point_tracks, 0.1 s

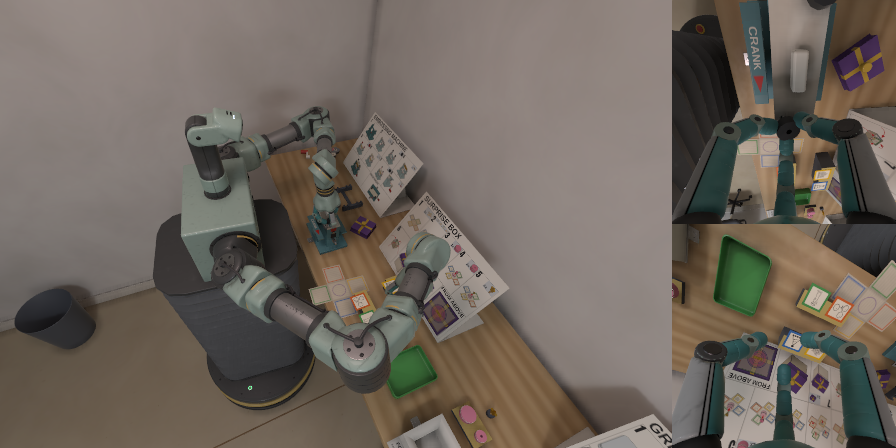R 196 220 870, -4 66 75, -29 -72 63, 44, tips 0 -30 146, 26 15 147, -26 15 147. L -26 -9 1142, 6 67 74, 63 -60 49, 18, tips 0 21 146, 10 -10 141, -16 -6 145. Base. Camera 1008, 4 -66 -75
0: (414.8, 278.6, 0.781)
1: (409.8, 311.6, 0.850)
2: (400.0, 291.5, 0.890)
3: (0.000, -0.030, 0.146)
4: (0.026, 0.015, 0.147)
5: (-0.026, 0.015, 0.147)
10: (325.4, 196.7, 1.053)
11: (331.3, 217.3, 1.151)
12: (324.6, 223.6, 1.132)
13: (0.000, 0.021, 0.146)
14: (0.010, -0.010, 0.141)
15: (-0.016, -0.006, 0.145)
base: (0.000, 0.000, 0.000)

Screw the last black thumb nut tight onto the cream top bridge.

0: (414.8, 278.5, 0.781)
1: (409.9, 311.5, 0.850)
2: (400.0, 291.4, 0.890)
10: (325.5, 196.6, 1.062)
11: (332.4, 220.0, 1.152)
12: (322.0, 222.4, 1.145)
13: (0.000, -0.011, 0.126)
14: (-0.018, 0.010, 0.118)
15: (0.019, 0.012, 0.116)
base: (0.000, 0.000, 0.001)
